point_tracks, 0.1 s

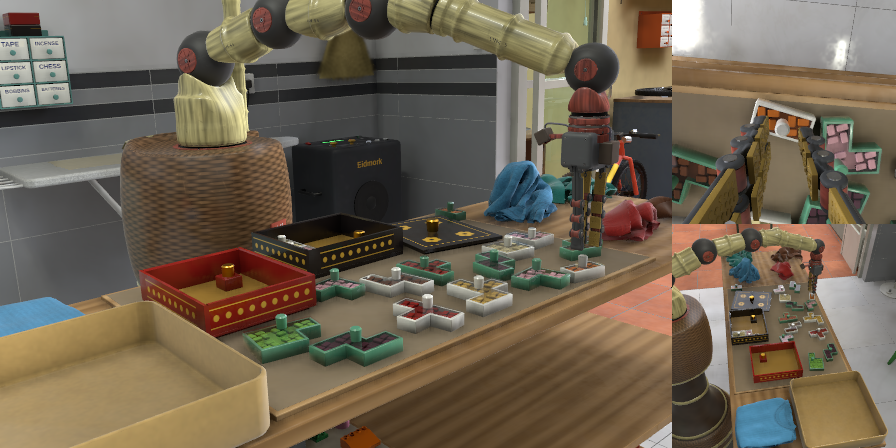R 420 20 1155, 4 97 24, -70 20 -69, 27. Base. Camera 398, -4 -97 -24
0: (585.5, 164.9, 1.126)
1: (588.0, 231.9, 1.172)
2: (575.6, 237.7, 1.139)
base: (0.000, 0.000, 0.000)

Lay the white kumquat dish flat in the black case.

0: (585.8, 174.3, 1.130)
1: (588.0, 240.6, 1.176)
2: (575.9, 246.7, 1.143)
